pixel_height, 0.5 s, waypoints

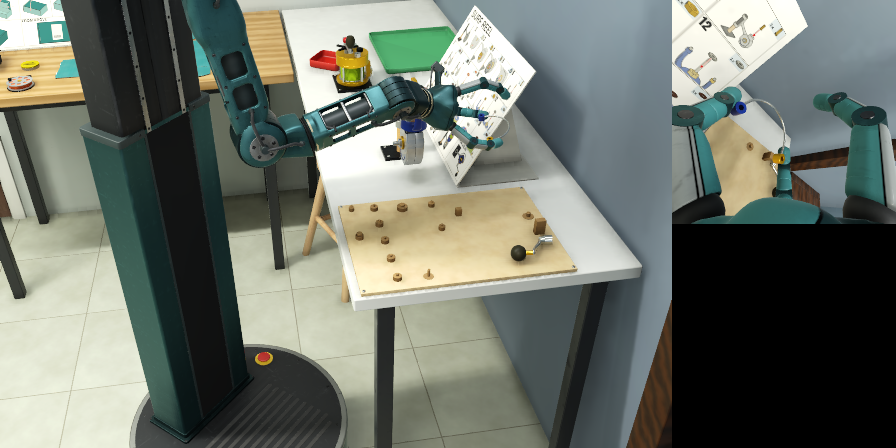R 299 679 1334, 96 24 10, 20 -42 -89, 96, tips 0 -63 152, 41 23 152, -51 30 152. Base. Camera 883, -2 57 82, 100 3 0

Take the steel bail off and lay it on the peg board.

R505162110492499503485t501506501i500501500m506493501
